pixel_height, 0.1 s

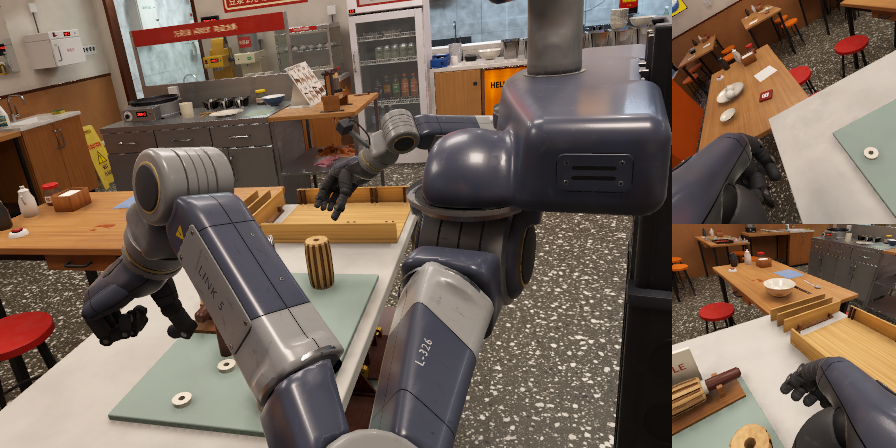R -64 398 1139, -52 82 -22, -38 0 92, 73, tips 15 3 124, 21 91 126, 4 92 125, -12 93 122, -27 95 107. L -249 322 548, 3 98 20, 97 2 -25, 26, tips 15 -18 109, 17 -73 107, 6 -44 73, -10 -40 65, -21 -39 58. Base. Camera 581, -4 36 93, 99 12 0

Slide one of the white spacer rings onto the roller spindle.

R328215166500505500502t500498500i500500500m500501500r500500500l500500500 L158347222508493500501t501500498i500496500m500500502r500500501l500500501
